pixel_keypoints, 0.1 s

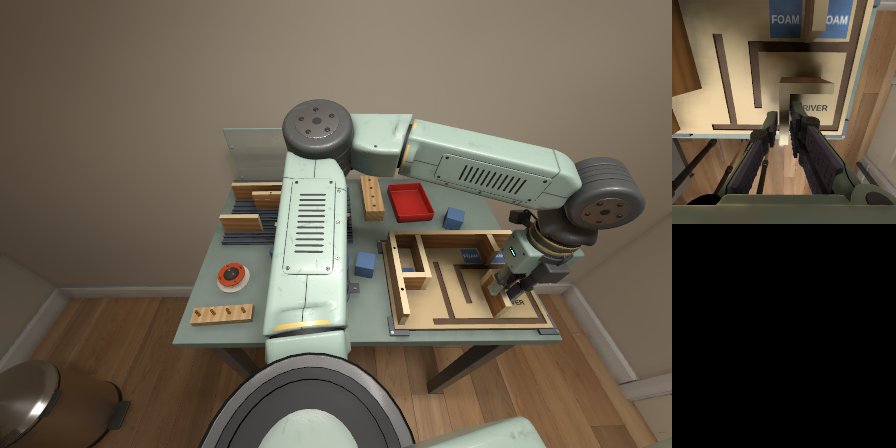R 326 124 515, 0 66 75, 100 -1 1, 16. Base. Head -14 49. Camera 542, 0 -66 -75

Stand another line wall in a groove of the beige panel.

R711515430663577441681575444 B500500500 E500500
